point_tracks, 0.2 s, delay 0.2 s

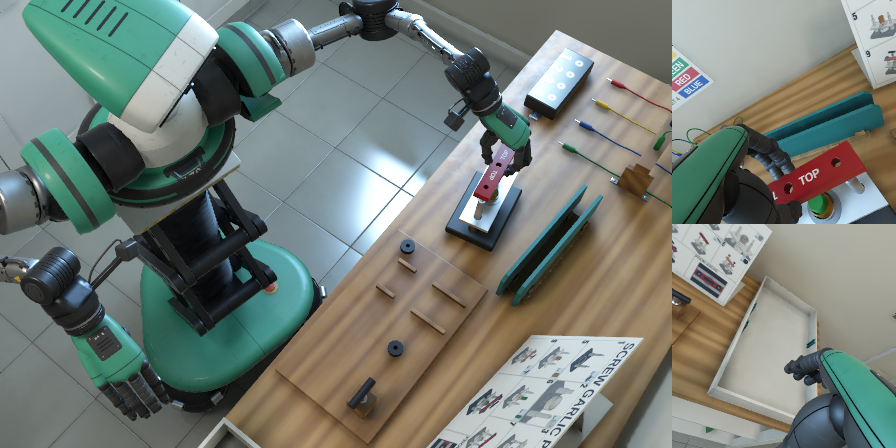R -300 226 1095, 2 50 86, 65 65 -39, 96, tips 15 -12 123, 21 106 124, 4 106 125, -13 107 122, -28 104 102. L 321 -116 1401, 1 55 84, -89 -38 26, 26, tips 13 -25 124, 23 -65 126, 6 -66 125, -10 -43 56, -22 -42 51. Base. Camera 2223, -2 -50 -86
0: (116.5, 343.0, 0.991)
1: (118.2, 344.0, 1.117)
2: (159.4, 399.6, 1.072)
3: (0.015, -0.012, 0.123)
4: (0.021, 0.106, 0.124)
5: (0.004, 0.106, 0.125)
6: (-0.013, 0.107, 0.122)
7: (-0.028, 0.104, 0.102)
10: (511.0, 122.6, 1.301)
11: (487.9, 159.3, 1.407)
12: (510.0, 167.6, 1.395)
13: (0.013, -0.025, 0.124)
14: (0.023, -0.065, 0.126)
15: (0.006, -0.066, 0.125)
16: (-0.010, -0.043, 0.056)
17: (-0.022, -0.042, 0.051)
base: (0.000, 0.000, 0.000)

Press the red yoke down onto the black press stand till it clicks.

0: (116.2, 343.0, 0.991)
1: (118.0, 344.1, 1.117)
2: (159.2, 399.6, 1.072)
10: (511.2, 122.4, 1.300)
11: (491.5, 160.5, 1.404)
12: (506.6, 166.2, 1.396)
13: (0.020, -0.064, 0.107)
14: (0.021, -0.043, 0.118)
15: (0.006, -0.048, 0.117)
16: (-0.010, -0.043, 0.055)
17: (-0.021, -0.041, 0.052)
